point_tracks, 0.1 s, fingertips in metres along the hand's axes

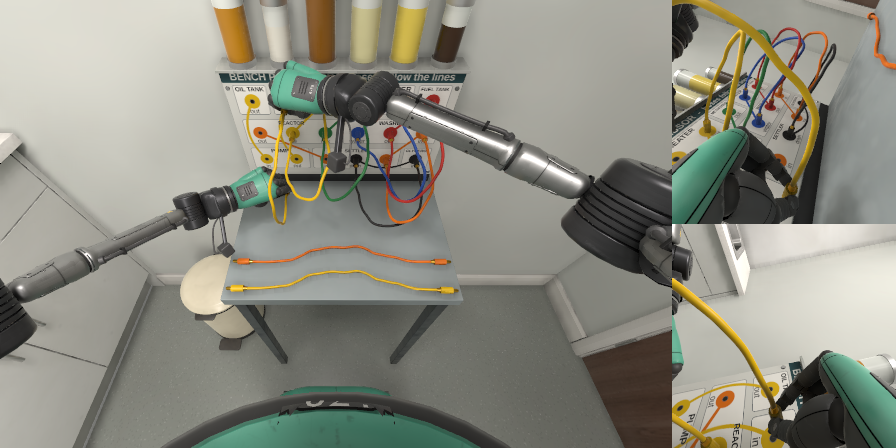R -101 -229 557, -29 -18 94, -91 -25 -33, 1, tips 14 35 125, 16 58 126, 7 45 63, -10 43 56, -22 42 51. L -126 -83 706, 41 -16 90, -82 37 44, 2, tips 13 -34 125, 16 -58 126, 7 -45 63, -10 -43 56, -22 -42 51. Base. Head 0 50. Camera 579, 0 -60 -80
0: (293.5, 91.9, 0.445)
1: (289.4, 109.4, 0.561)
2: (278.8, 105.2, 0.554)
3 thumb: (0.014, 0.035, 0.125)
4 index: (0.016, 0.058, 0.126)
5 middle: (0.007, 0.045, 0.063)
6 ring: (-0.010, 0.043, 0.056)
7 little: (-0.022, 0.042, 0.051)
10: (252.9, 193.1, 0.598)
11: (281.7, 191.9, 0.711)
12: (288.2, 188.2, 0.701)
13 thumb: (0.013, -0.034, 0.125)
14 index: (0.016, -0.058, 0.126)
15 middle: (0.007, -0.045, 0.063)
16 ring: (-0.010, -0.043, 0.056)
17 little: (-0.022, -0.042, 0.051)
base: (0.000, 0.000, 0.000)
head: (0.002, 0.872)

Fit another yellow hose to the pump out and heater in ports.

0: (293.4, 92.0, 0.445)
1: (289.0, 109.4, 0.561)
2: (279.2, 105.5, 0.555)
3 thumb: (0.017, 0.047, 0.122)
4 index: (0.018, 0.046, 0.122)
5 middle: (0.006, 0.045, 0.063)
6 ring: (-0.010, 0.043, 0.057)
7 little: (-0.021, 0.041, 0.051)
10: (252.9, 193.0, 0.598)
11: (281.9, 191.7, 0.710)
12: (287.8, 188.3, 0.702)
13 thumb: (0.015, -0.045, 0.122)
14 index: (0.017, -0.049, 0.123)
16 ring: (-0.010, -0.043, 0.057)
17 little: (-0.021, -0.041, 0.052)
